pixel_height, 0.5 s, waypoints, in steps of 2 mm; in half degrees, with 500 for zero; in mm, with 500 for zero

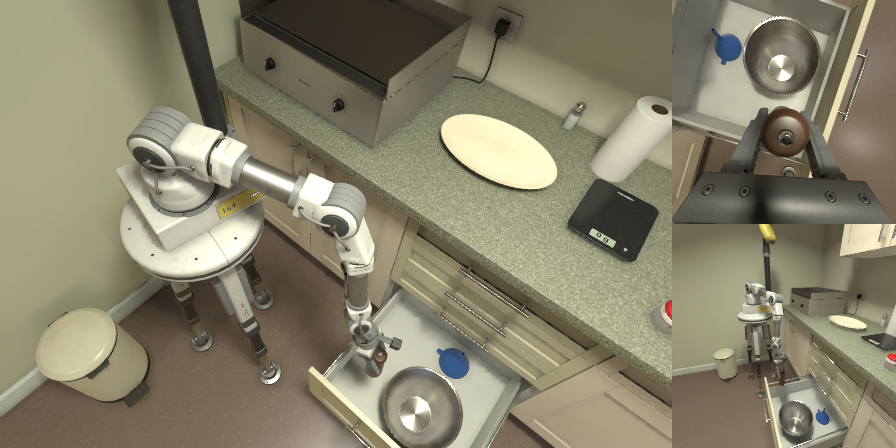R 172 1177 334, 33 93 -17, -47 1 -88, 43. Camera 1560, 3 82 57, 100 -4 0

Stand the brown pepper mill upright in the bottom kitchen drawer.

R372376108500500500490
